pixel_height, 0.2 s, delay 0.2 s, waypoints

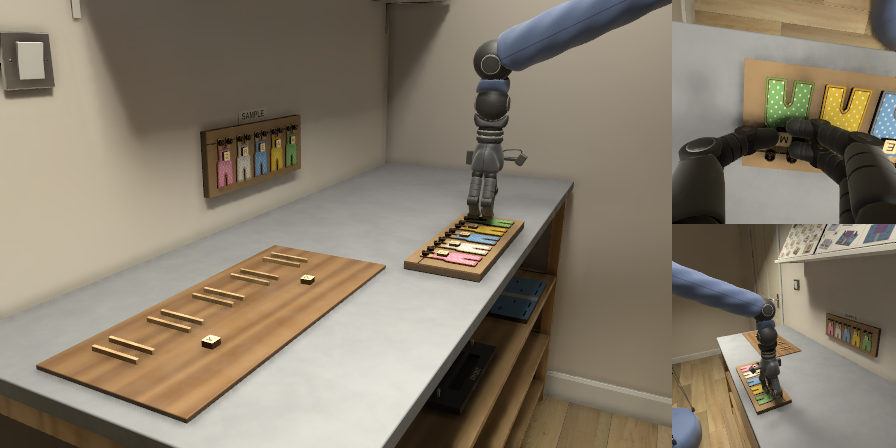R 353 386 1390, 0 100 -1, -42 0 -91, 9, tips 0 -18 160, 15 12 159, -15 17 161. Base. Camera 418, 0 28 96, 100 -1 0

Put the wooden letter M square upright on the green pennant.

R483217028500501500491t500504498i500500500m500493496 B500500500
